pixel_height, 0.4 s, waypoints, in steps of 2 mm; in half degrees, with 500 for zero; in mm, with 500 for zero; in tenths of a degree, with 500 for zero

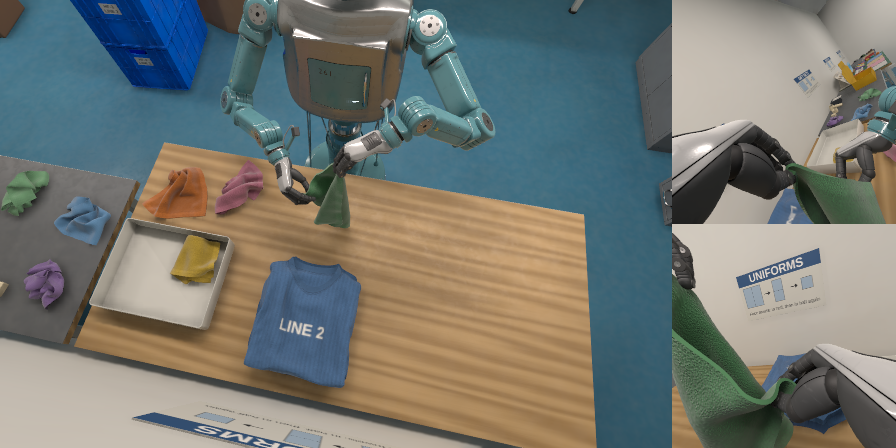R -81 965 469, 77 55 -33, -31 -15 -94, 0, tips 17 44 122, 22 55 125, 3 50 123. L 7 800 463, -44 88 -16, 75 46 48, 0, tips 14 -44 122, 22 -57 126, 4 -48 122. Base. Camera 1982, -1 93 37, 100 1 0

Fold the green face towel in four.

R305197514501492514500t504534480i497473486m501491495 L345170585504471498500t503481490i497519491m500501499 B500500500
